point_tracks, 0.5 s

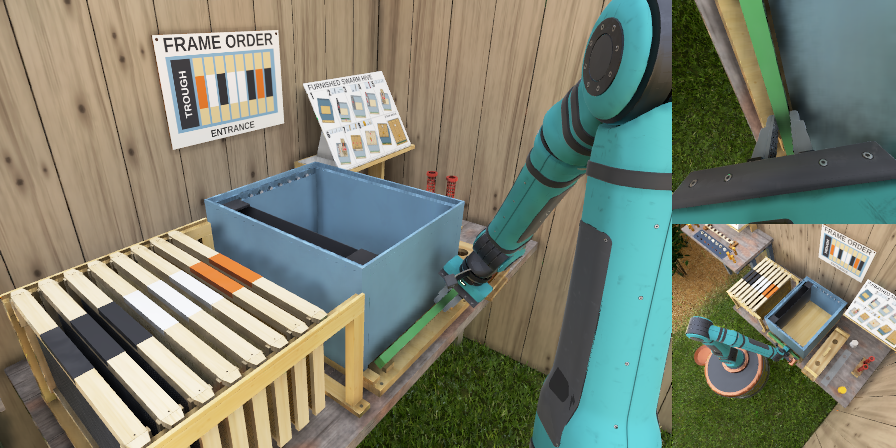R 265 194 1055, -35 65 68, -66 -68 31, 18. Base. Camera 716, -1 -90 -44
0: (470.1, 274.0, 0.973)
1: (448.2, 307.3, 1.049)
2: (436.8, 295.8, 1.060)
base: (0.000, 0.000, 0.000)

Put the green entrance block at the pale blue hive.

0: (466.3, 277.4, 0.984)
1: (443.5, 308.7, 1.061)
2: (435.0, 300.1, 1.070)
